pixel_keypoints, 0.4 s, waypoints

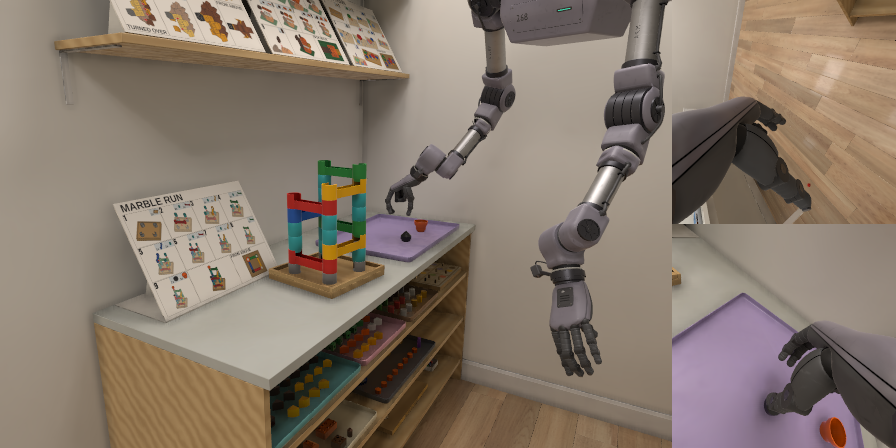R 228 -46 1678, 0 97 23, -84 -13 53, 50, tips 15 14 124, 23 79 125, 5 79 125, -11 40 66, -27 38 59. L 499 256 950, 53 84 9, 64 -47 60, 96, tips 15 12 123, 26 -105 124, 5 -106 125, -16 -106 122, -40 -102 103. Base. Camera 1224, 0 -97 -24

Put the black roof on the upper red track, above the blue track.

R570443531578493525561488536t500501500i500499500m500499500r500500500l500500500 L716614500 B500500500
